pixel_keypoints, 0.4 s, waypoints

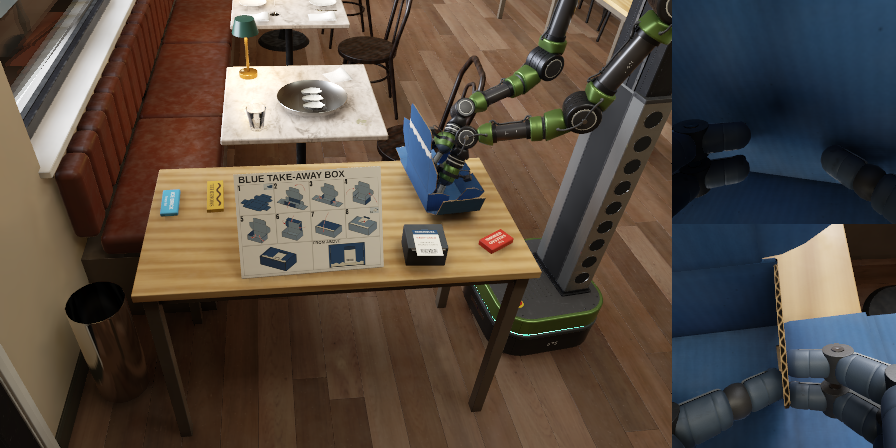R 309 -225 2032, -67 59 44, -14 -69 71, 0, tips 0 -7 127, 12 8 129, -12 7 131. L 338 -121 1949, -33 46 83, -19 83 -53, 42, tips 0 31 130, 12 -28 130, -12 -28 130. Base. Camera 1173, 3 -76 -65

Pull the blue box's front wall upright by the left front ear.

R608378503585414502582406505t500509495i500490496m500488491 L630391467608434459606419459t500492497i500505499m500505499 B500500500
